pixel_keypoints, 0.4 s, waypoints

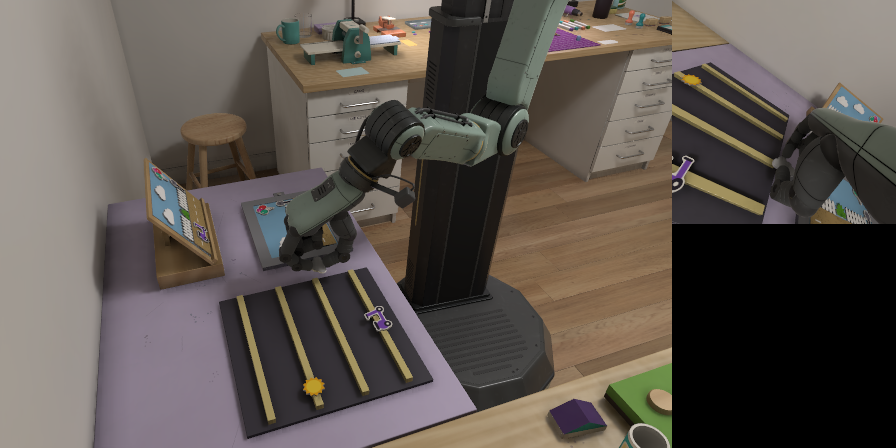R -33 72 835, -2 81 58, -98 11 -19, 6, tips 22 37 129, 24 72 131, 8 53 78, -13 50 69. Base. Camera 577, -1 -81 -59

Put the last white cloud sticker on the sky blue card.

R446427598452511589441512591t501504499i501496498m500500500r500500500 B500500500
